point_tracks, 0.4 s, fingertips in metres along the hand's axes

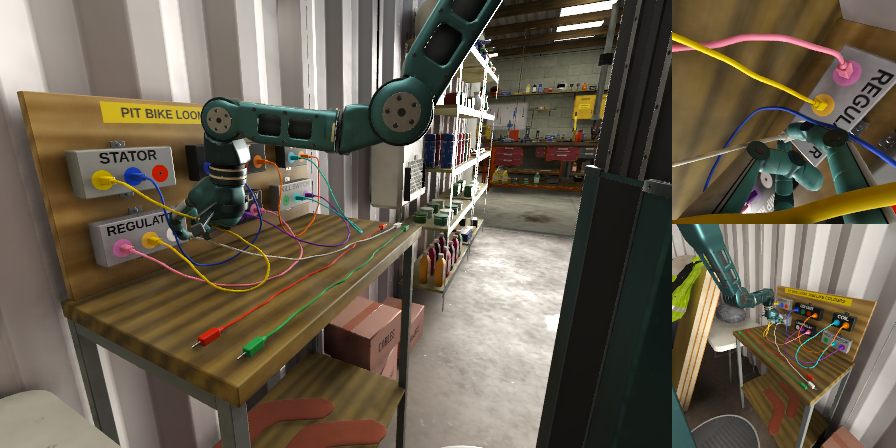R -274 22 639, -64 56 53, -60 -79 12, 20, tips 0 29 106, 11 7 151, -11 7 151. Base. Camera 267, -2 -96 -27
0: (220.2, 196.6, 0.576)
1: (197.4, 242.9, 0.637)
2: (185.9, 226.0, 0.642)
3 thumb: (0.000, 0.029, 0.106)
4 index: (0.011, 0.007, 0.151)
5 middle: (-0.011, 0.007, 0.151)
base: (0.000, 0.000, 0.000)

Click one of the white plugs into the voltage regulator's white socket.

0: (213.4, 195.6, 0.577)
1: (192.7, 239.8, 0.642)
2: (185.9, 229.4, 0.646)
3 thumb: (0.000, 0.029, 0.107)
4 index: (-0.005, -0.003, 0.141)
5 middle: (0.005, -0.003, 0.140)
